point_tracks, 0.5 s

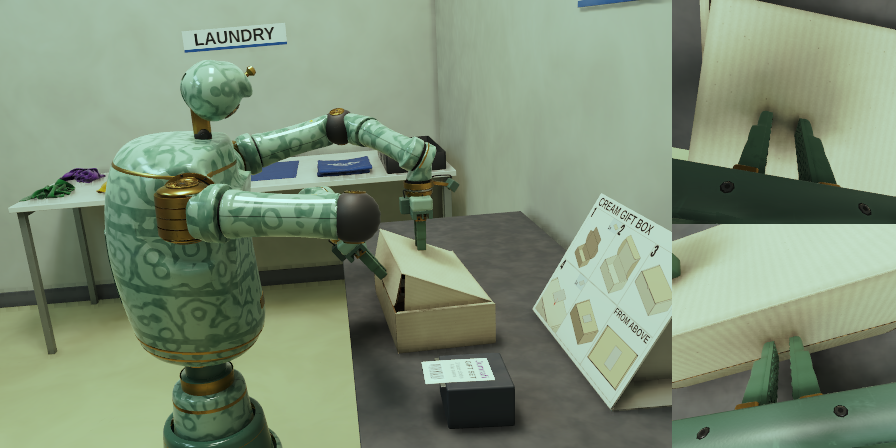R 99 106 1463, 68 71 20, 1 27 -96, 13. L 201 46 1560, 7 96 27, 2 27 -96, 24. Base. Camera 638, -8 -96 -27
0: (343.1, 232.5, 1.439)
1: (378.8, 267.8, 1.479)
2: (379.8, 272.8, 1.447)
10: (417.8, 193.1, 1.528)
11: (420.9, 244.9, 1.539)
12: (418.3, 239.5, 1.581)
base: (0.000, 0.000, 0.000)

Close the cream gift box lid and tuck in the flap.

0: (334.7, 231.4, 1.438)
1: (370.7, 266.7, 1.479)
2: (371.6, 271.7, 1.447)
10: (419.3, 191.9, 1.527)
11: (422.3, 243.8, 1.538)
12: (419.6, 238.4, 1.580)
